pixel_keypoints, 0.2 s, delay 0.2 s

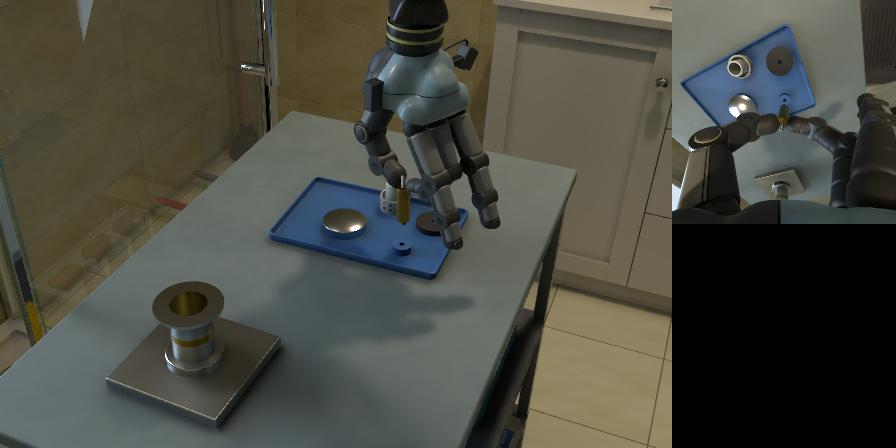R 83 -43 980, 0 83 56, 64 43 -63, 8, tips 0 -18 158, 30 102 173, 0 13 160, -30 102 173. Camera 1462, 0 -82 -57

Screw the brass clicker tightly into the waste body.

R563287476552425475564435480t500508495i500493503m500489494r500493503
